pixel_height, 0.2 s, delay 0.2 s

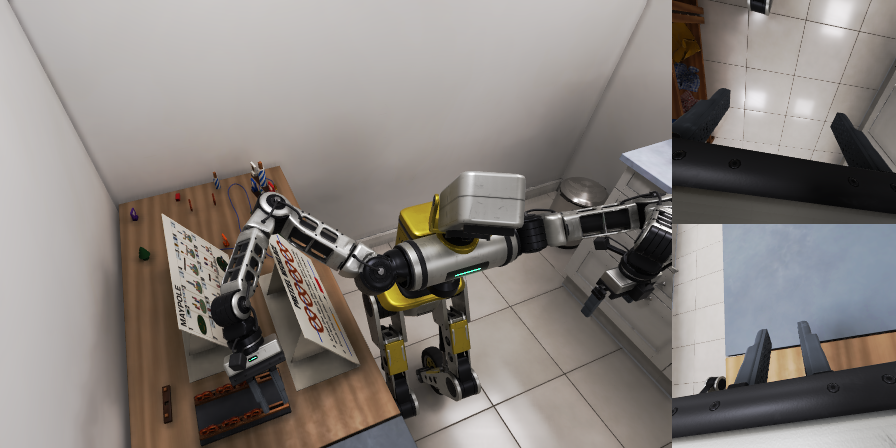R -128 853 335, 38 72 -57, -90 14 -42, 30. L 628 833 548, 0 100 0, 95 0 32, 110. Base. Camera 1147, 0 72 70, 100 1 0

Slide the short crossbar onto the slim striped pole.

R250408258509534500500 L607303314 B500500500
